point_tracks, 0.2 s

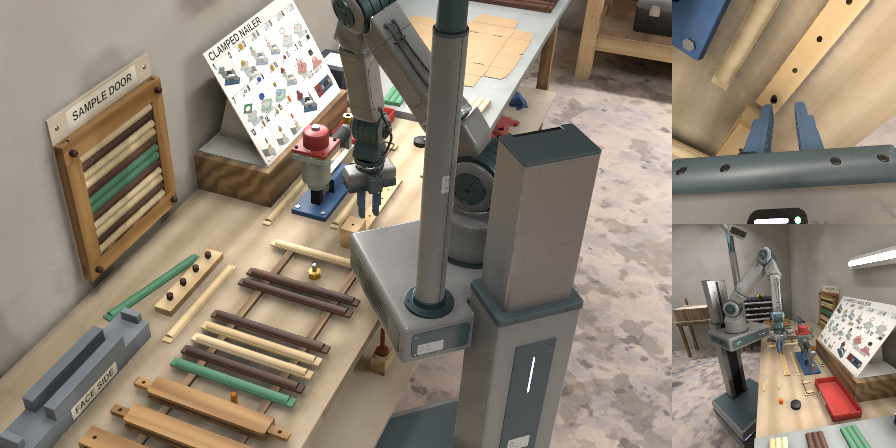R 75 -30 1941, 1 81 59, 95 -18 24, 22. Base. Camera 1179, -1 -81 -59
0: (368.7, 165.7, 1.870)
1: (359.0, 211.5, 1.936)
2: (376.4, 208.2, 1.947)
base: (0.000, 0.000, 0.000)

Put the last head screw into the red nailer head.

0: (367.4, 166.8, 1.872)
1: (357.8, 212.6, 1.938)
2: (375.2, 209.3, 1.948)
